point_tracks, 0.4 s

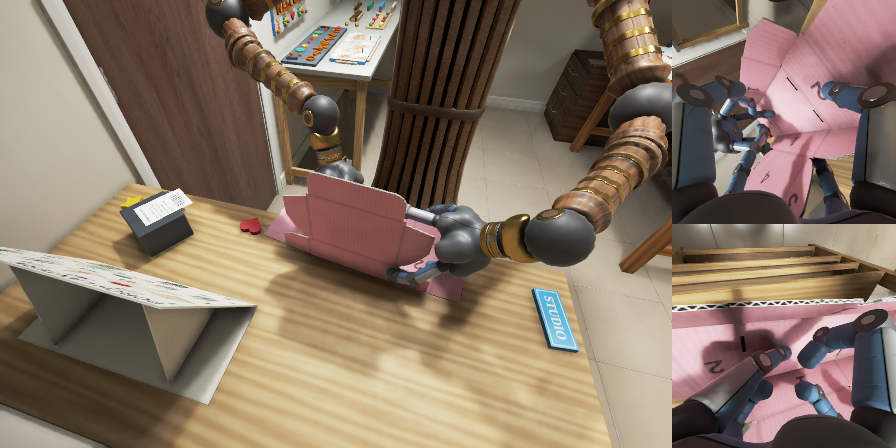R 26 18 780, 21 91 36, 41 25 -88, 12, tips 0 2 177, 35 0 132, 0 34 132, -34 0 132. L 165 41 676, -53 8 84, 67 65 36, 143, tips 0 81 179, 82 0 179, 0 -82 179, -81 -3 179. Base. Camera 1396, 0 -69 -73
0: (335.4, 184.7, 0.737)
1: (342.7, 228.3, 0.794)
2: (348.3, 231.8, 0.766)
3: (0.000, 0.002, 0.177)
4: (0.035, 0.000, 0.132)
5: (0.000, 0.034, 0.132)
6: (-0.034, 0.000, 0.132)
10: (458.1, 240.2, 0.575)
11: (431.3, 264.5, 0.705)
12: (388.0, 217.4, 0.647)
13: (0.000, 0.081, 0.179)
14: (0.082, 0.000, 0.179)
15: (0.000, -0.082, 0.179)
16: (-0.081, -0.003, 0.179)
base: (0.000, 0.000, 0.000)

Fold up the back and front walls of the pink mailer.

0: (335.7, 185.0, 0.738)
1: (340.7, 226.9, 0.808)
2: (350.9, 233.4, 0.758)
3: (0.000, -0.022, 0.188)
5: (-0.001, 0.034, 0.132)
6: (-0.034, 0.000, 0.133)
10: (456.7, 243.5, 0.581)
11: (430.4, 266.6, 0.712)
12: (387.1, 219.5, 0.652)
13: (0.000, 0.082, 0.179)
16: (-0.080, 0.000, 0.179)
